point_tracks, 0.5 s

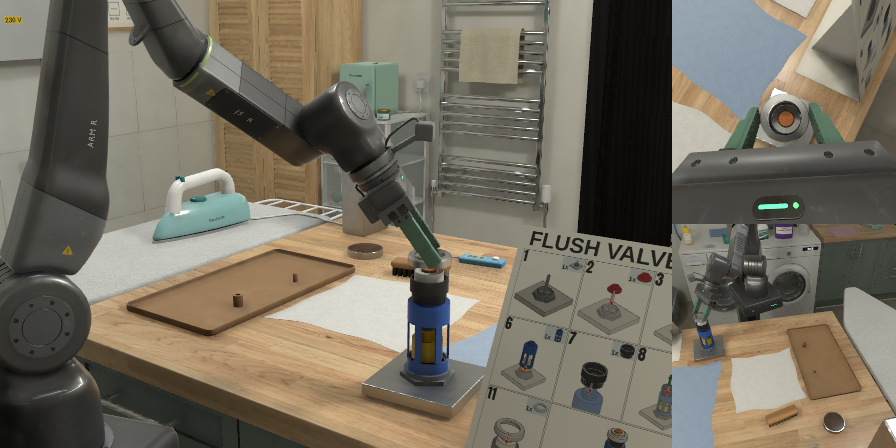R 131 36 1113, 57 81 16, -10 26 -96, 60. Base. Camera 1395, -1 -97 -26
0: (380.9, 178.2, 1.094)
1: (428.9, 240.7, 1.152)
2: (429.9, 257.6, 1.075)
base: (0.000, 0.000, 0.000)

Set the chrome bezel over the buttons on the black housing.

0: (380.3, 194.0, 1.099)
1: (428.2, 255.7, 1.155)
2: (429.1, 272.9, 1.082)
